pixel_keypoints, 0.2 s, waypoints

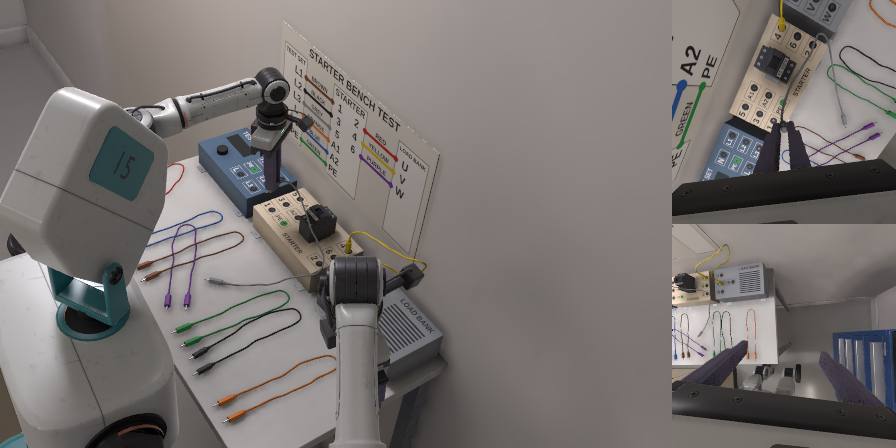R 27 206 1111, 1 53 85, 37 79 -49, 128. L -146 -97 1730, -5 74 67, -33 62 -71, 13. Base. Camera 1309, 10 -73 -68

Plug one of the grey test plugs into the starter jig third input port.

R518655500 L437362509442430510445421505 B500500500
